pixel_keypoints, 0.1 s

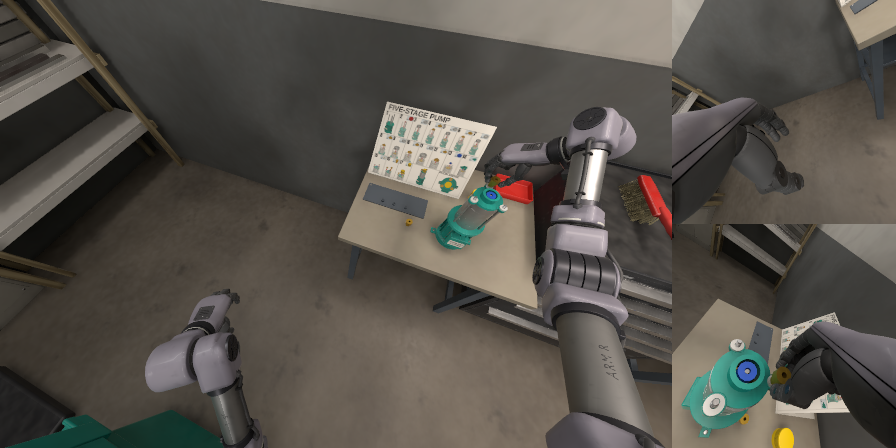R 478 -130 670, 0 49 87, -78 -54 30, 21, tips 15 28 125, 22 65 126, 5 64 126, -11 40 66, -27 38 59. L -286 251 615, -5 51 86, 12 86 -50, 60, tips 15 -10 125, 24 -84 126, 5 -84 125, -14 -85 122, -36 -84 109. Base. Camera 1574, 0 -49 -87

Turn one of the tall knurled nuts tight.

R687387499663436504654431493t501516495i499491497m500493497r500500499l500500499 L378622500394660497397610503t500500500i500500500r500500500l500500500 B500500500
